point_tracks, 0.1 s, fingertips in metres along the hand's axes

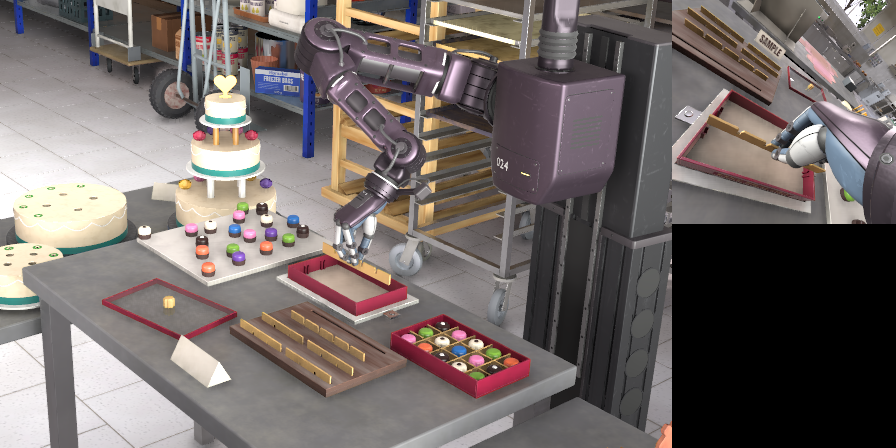R 32 58 1933, -3 94 33, -89 12 -43, 0, tips 11 31 105, 20 42 105, 6 45 105, -8 34 54, -18 33 49. Base. Camera 828, 3 -93 -37
0: (356.6, 190.6, 1.894)
1: (359.0, 256.1, 1.938)
2: (348.6, 257.6, 1.929)
3 thumb: (0.011, 0.031, 0.105)
4 index: (0.020, 0.042, 0.105)
5 middle: (0.006, 0.045, 0.105)
6 ring: (-0.008, 0.034, 0.054)
7 little: (-0.018, 0.033, 0.049)
base: (0.000, 0.000, 0.000)

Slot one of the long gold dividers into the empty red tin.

0: (356.7, 191.3, 1.893)
1: (359.1, 256.6, 1.938)
2: (348.6, 258.2, 1.929)
3 thumb: (0.012, 0.034, 0.104)
4 index: (0.020, 0.044, 0.105)
5 middle: (0.005, 0.044, 0.105)
6 ring: (-0.008, 0.034, 0.053)
